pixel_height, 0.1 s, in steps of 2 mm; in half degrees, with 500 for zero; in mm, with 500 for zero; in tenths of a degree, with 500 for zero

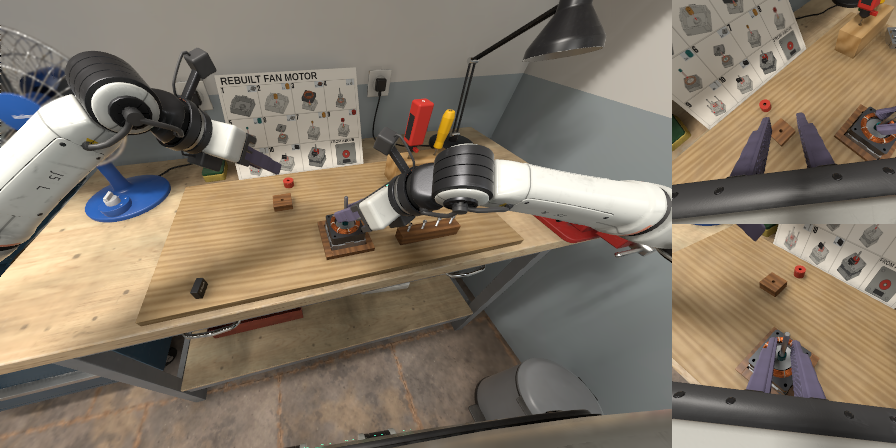R 21 333 355, -49 70 52, 72 0 69, 21. L -151 259 427, 31 71 63, 90 0 -44, 38. Base. Camera 1330, 0 72 69, 100 0 0

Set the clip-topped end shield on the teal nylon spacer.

R345208504500500500540
